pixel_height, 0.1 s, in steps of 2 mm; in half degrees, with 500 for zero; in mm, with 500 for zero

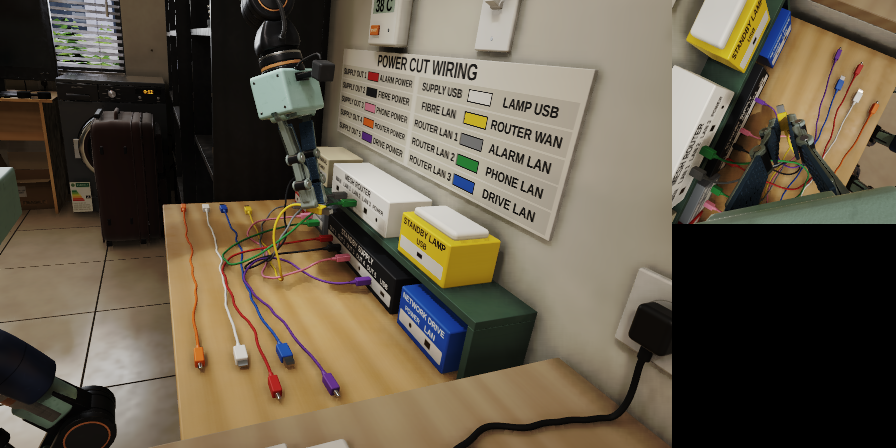R -20 211 668, 30 94 -16, -48 0 -88, 15. Camera 1129, 3 36 93, 100 -8 0

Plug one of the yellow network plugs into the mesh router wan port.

R308182459501480500485
